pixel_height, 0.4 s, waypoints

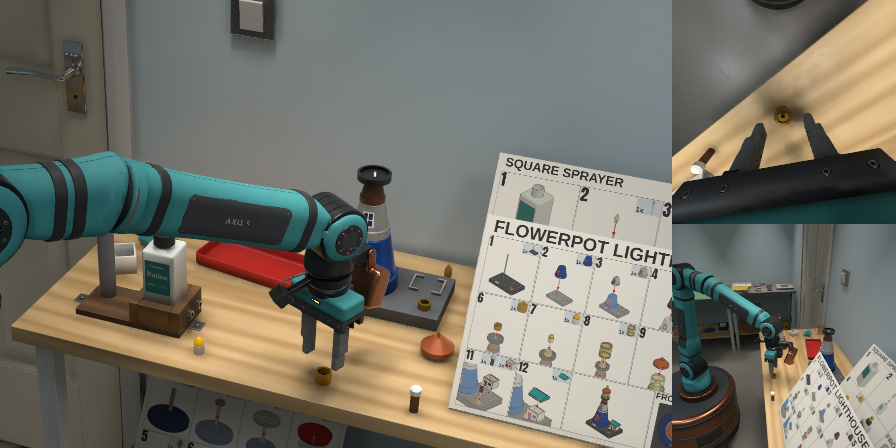R 35 1016 1409, 0 100 0, -75 -1 67, 50. Camera 1069, 3 49 87, 100 -5 0

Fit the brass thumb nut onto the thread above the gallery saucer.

R322366027500500500500
